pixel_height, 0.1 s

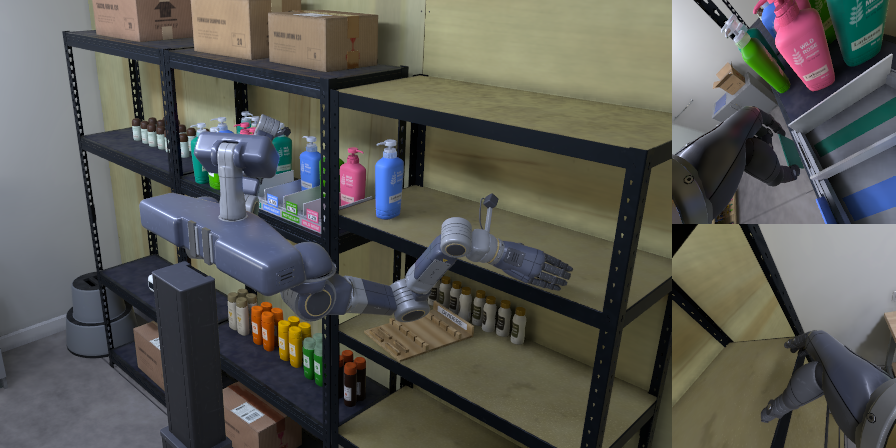R 474 651 1405, 62 48 62, 71 0 -71, 96, tips 15 -12 123, 21 106 124, 4 106 126, -12 106 122, -28 105 102. L -289 726 2273, 1 100 0, 68 -1 -73, 33, tips 15 -14 125, 15 -80 125, 6 -44 63, -10 -43 56, -22 -41 51. Base. Camera 1139, 0 37 93, 100 0 0

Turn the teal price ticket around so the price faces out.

R542262488500500500500t500500500i500501500m500500500r500501500l500501499 L254180402500499500485t500488499i501512499m500500500r500500500l500500500 B500500500
